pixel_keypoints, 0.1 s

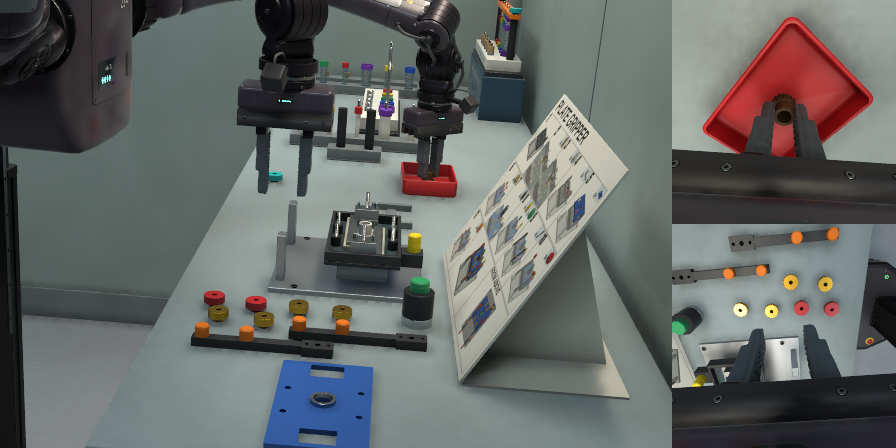R -64 -49 1220, -6 95 31, -100 -8 3, 36. L 174 -100 1899, -6 95 32, -83 13 -55, 17. Base. Camera 525, 6 -95 -32

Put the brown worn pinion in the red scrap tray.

R451293500469441500424436500 L596326500579422497602417503 B500500500
